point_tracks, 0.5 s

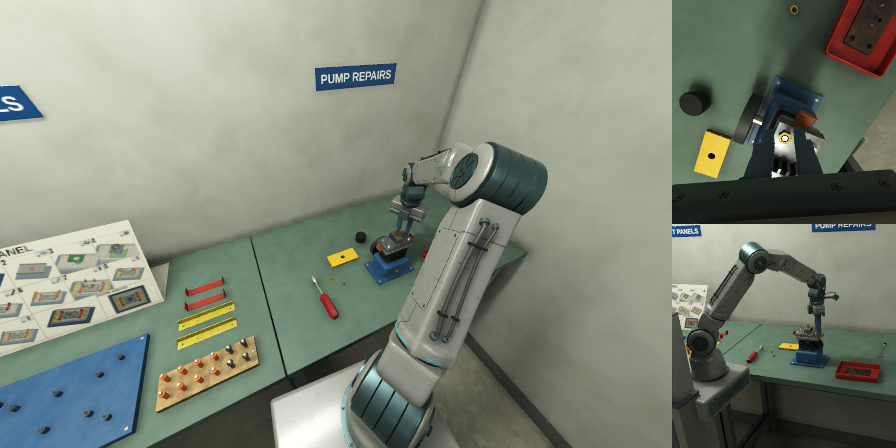R 245 21 819, 0 76 65, 81 38 -44, 21. Base. Head -20 41. Camera 727, 0 -76 -66
0: (409.0, 201.8, 0.741)
1: (396.8, 226.6, 0.829)
2: (407.4, 230.9, 0.810)
base: (0.000, 0.000, 0.000)
head: (-0.354, 0.715)

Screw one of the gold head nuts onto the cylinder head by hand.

0: (409.1, 201.8, 0.741)
1: (399.6, 227.6, 0.824)
2: (404.7, 229.9, 0.815)
